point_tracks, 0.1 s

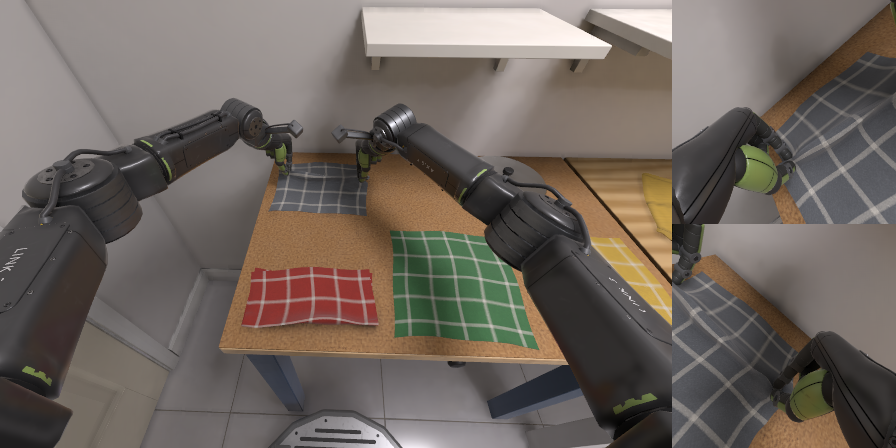R 66 -131 740, -8 67 74, -14 -74 66, 0, tips 15 34 124, 17 47 124, 7 45 63, -10 43 56, -22 42 51. L -132 -147 754, 8 68 73, -21 73 -65, 0, tips 15 -39 123, 17 -54 124, 7 -45 63, -10 -43 56, -22 -42 51. Base. Head 2 48. Camera 1308, 0 -67 -75
0: (367.4, 132.5, 0.652)
1: (360.8, 176.1, 0.733)
2: (359.3, 171.4, 0.747)
3: (0.015, 0.034, 0.124)
4: (0.017, 0.047, 0.124)
5: (0.007, 0.045, 0.063)
6: (-0.010, 0.043, 0.056)
7: (-0.022, 0.042, 0.051)
10: (275.6, 127.5, 0.667)
11: (284.8, 171.0, 0.748)
12: (287.2, 166.5, 0.761)
13: (0.015, -0.039, 0.123)
14: (0.017, -0.054, 0.124)
15: (0.007, -0.045, 0.063)
16: (-0.010, -0.043, 0.056)
17: (-0.022, -0.042, 0.051)
base: (0.000, 0.000, 0.000)
head: (0.034, 0.838)

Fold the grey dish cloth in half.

0: (367.5, 130.8, 0.648)
1: (360.7, 174.8, 0.729)
2: (359.2, 170.1, 0.743)
3: (0.016, 0.043, 0.121)
4: (0.018, 0.039, 0.120)
5: (0.007, 0.044, 0.063)
10: (275.4, 125.7, 0.663)
11: (284.7, 169.6, 0.744)
12: (287.2, 165.1, 0.757)
13: (0.016, -0.045, 0.121)
14: (0.017, -0.048, 0.122)
17: (-0.021, -0.041, 0.051)
head: (0.033, 0.836)
